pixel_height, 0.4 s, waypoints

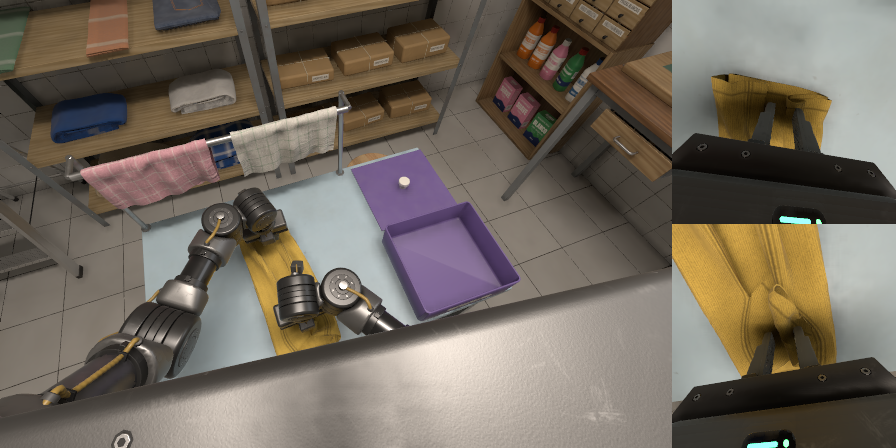R -77 759 179, -3 100 8, 93 0 36, 28. L -188 769 400, -5 98 17, 94 -1 35, 26. Base. Head -12 60. Camera 788, 0 87 50, 100 0 0

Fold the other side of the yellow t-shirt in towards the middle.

R289321029 L269237017500500500499 B500500500 E499500
